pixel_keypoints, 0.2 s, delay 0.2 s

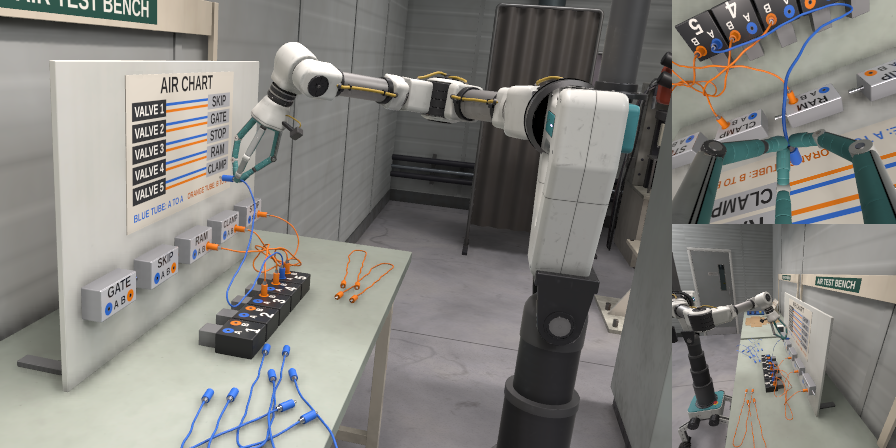R -220 -107 1472, -47 80 38, -82 -24 -52, 2, tips 0 -2 199, 9 8 199, -8 4 198. Base. Camera 607, 7 -96 -26

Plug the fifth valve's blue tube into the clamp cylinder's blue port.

R446423559426484553421482556t500507497i493494497m506498498 B500500500
